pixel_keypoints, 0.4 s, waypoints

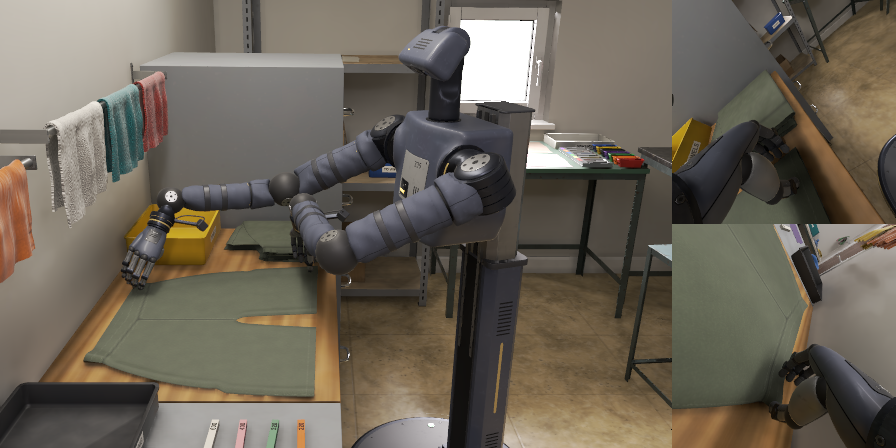R -501 146 1702, -39 88 28, -1 31 -95, 38, tips 15 20 124, 21 73 125, 4 74 125, -12 74 122, -28 76 109. L -71 108 1819, -1 94 33, 1 33 -94, 38, tips 15 -21 125, 21 -73 125, 4 -73 125, -12 -74 122, -27 -76 109. Base. Camera 731, 1 -94 -33

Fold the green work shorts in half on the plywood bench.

R322526501311579503304594499t500500500i500500500m500500500r500501500l500500500 L474499501473565503474555499t500500500i500500500m500500500r500500500l500500500
